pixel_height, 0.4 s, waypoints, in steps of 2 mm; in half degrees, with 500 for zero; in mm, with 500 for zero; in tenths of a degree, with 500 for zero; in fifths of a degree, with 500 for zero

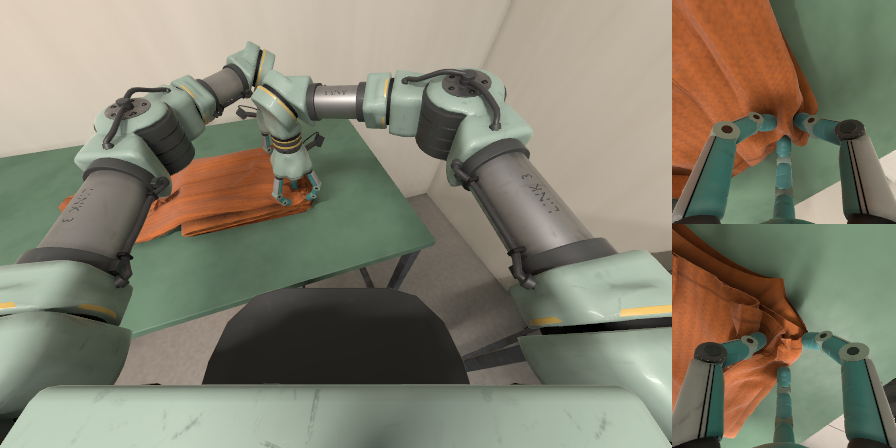R -101 415 420, -2 100 7, 32 7 -95, 47, tips 0 -31 147, 27 16 147, -27 15 147. L -165 410 611, 2 98 20, -32 -19 93, 22, tips 0 22 145, 15 -9 145, -15 -9 144. Base. Head 0 52. Camera 1274, 0 79 61, 100 0 0

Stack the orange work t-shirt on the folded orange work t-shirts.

R295188439500500500499t500500500i500500500m499501500 L280144440500500500503t500501501i502499501m499499501 B500500500 E499500
